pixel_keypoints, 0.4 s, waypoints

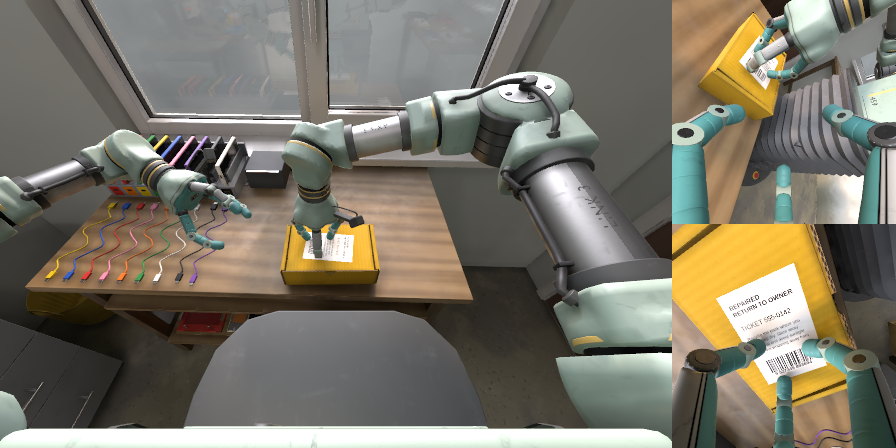R -40 39 571, 0 65 76, -84 41 -35, 44, tips 0 -30 146, 26 15 146, -26 16 146. L -212 -4 500, 83 55 10, 40 -46 -79, 89, tips 0 53 146, 45 -27 147, -45 -27 147. Base. Head 0 49. Camera 537, 0 -65 -76

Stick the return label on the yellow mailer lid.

R479467495494514495470531495t500499500i500500500m500500500 L345447502399474496395513506t500500500i500500500m500500500 B500500500
